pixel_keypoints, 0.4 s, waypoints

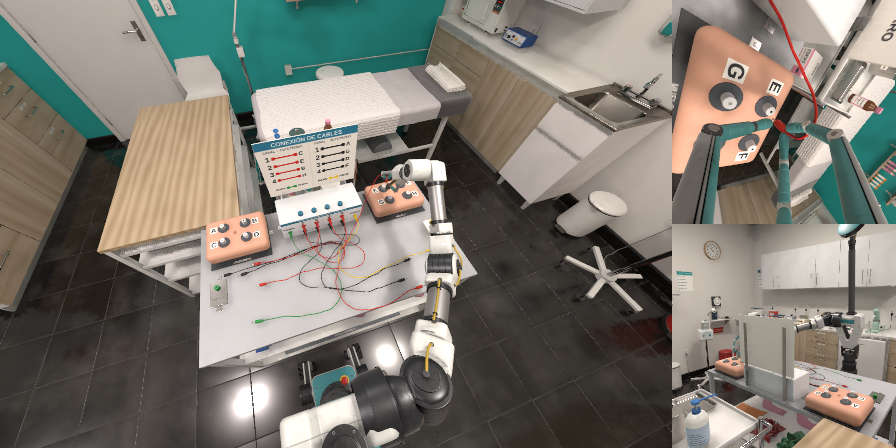R 255 -224 1105, -13 -10 99, -19 -98 -12, 17, tips 0 -27 199, 9 5 201, -7 4 200. Base. Camera 974, 0 -55 -84

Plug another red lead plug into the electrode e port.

R559427512550434510549427511i492499498m507499498 B500500500
